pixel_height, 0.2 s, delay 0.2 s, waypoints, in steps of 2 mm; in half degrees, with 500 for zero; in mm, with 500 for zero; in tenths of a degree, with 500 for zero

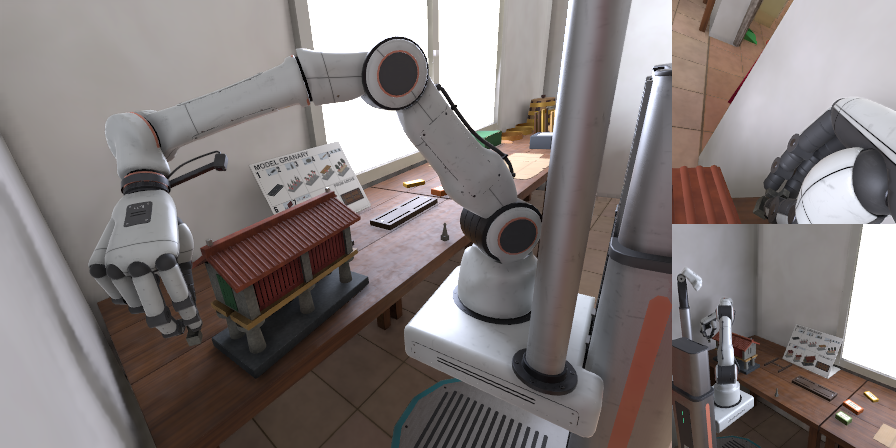R -265 282 396, 2 100 -3, 21 -4 -98, 3, tips 21 54 176, 34 78 178, 8 78 178, -14 60 80, -31 60 73. Base. Camera 1255, -5 38 92, 99 13 0

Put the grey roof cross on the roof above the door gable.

R176278516500534501497t501511497i499494498m500495497r499502499l501499501 B500500500
